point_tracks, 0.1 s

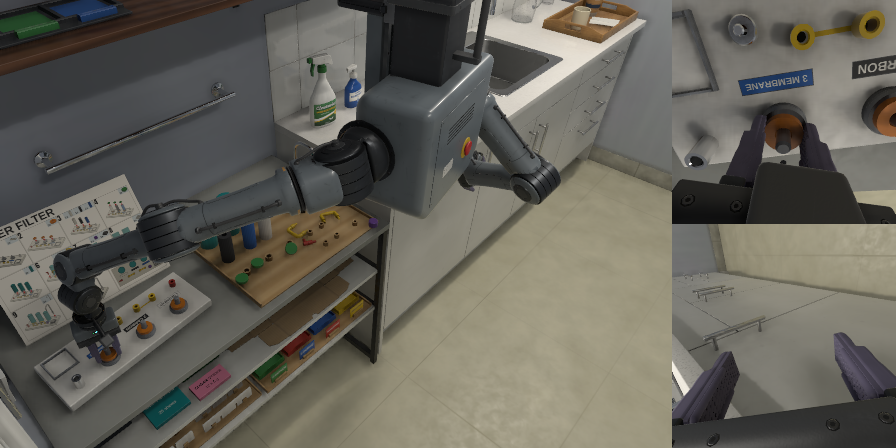R 488 -172 1819, 43 16 89, -36 93 1, 94. L -559 313 1273, 0 76 65, 86 -34 39, 36. Base. Camera 1118, 0 -76 -65
0: (467.7, 165.0, 1.712)
1: (480.5, 158.5, 1.818)
2: (468.5, 188.9, 1.819)
10: (91.6, 319.8, 1.195)
11: (118.3, 346.1, 1.284)
12: (94.7, 356.0, 1.262)
base: (0.000, 0.000, 0.000)

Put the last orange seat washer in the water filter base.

0: (467.7, 165.0, 1.712)
1: (480.5, 158.6, 1.818)
2: (468.5, 188.9, 1.819)
10: (91.8, 320.5, 1.195)
11: (122.1, 345.3, 1.288)
12: (91.0, 358.3, 1.259)
